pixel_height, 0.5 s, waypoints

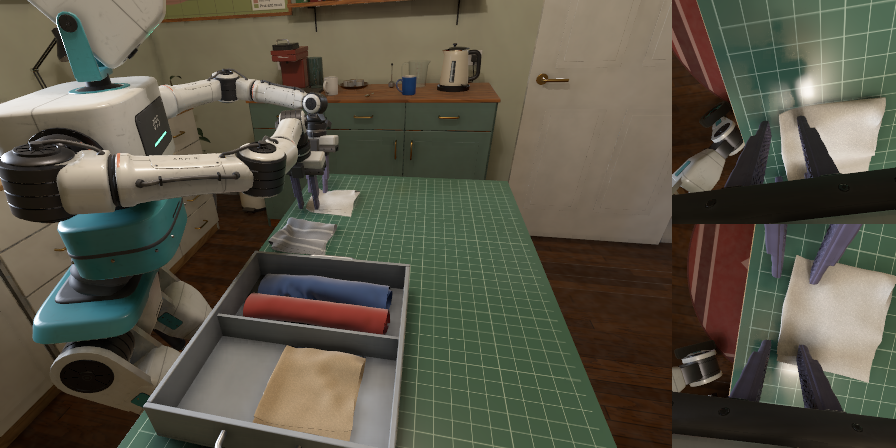R -105 488 972, 6 98 20, 98 -2 -20, 36. L -82 488 1078, -3 98 -21, 97 -1 -22, 36. Base. Camera 508, -3 50 87, 100 5 0

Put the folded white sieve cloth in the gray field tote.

R309205014500500500497 L318189015500501500497 B500500500
